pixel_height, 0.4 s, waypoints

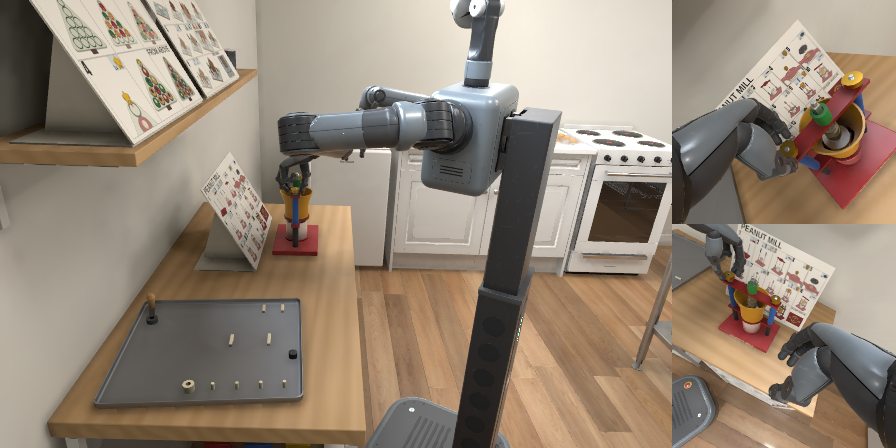R 79 467 1708, 21 94 -27, -98 21 -4, 40, tips 17 18 124, 26 75 125, 6 75 124, -15 75 121. L -116 510 1460, 0 100 1, 97 0 -26, 30, tips 17 -23 124, 26 -70 125, 6 -69 124, -13 -40 66. Base. Camera 739, 1 40 92, 100 -3 0

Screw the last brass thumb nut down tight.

R352154273500500500499t500500500i500500500m500500500r500500500 L294187229499462500498t501497500i500500500m500500500r500500500 B500500500
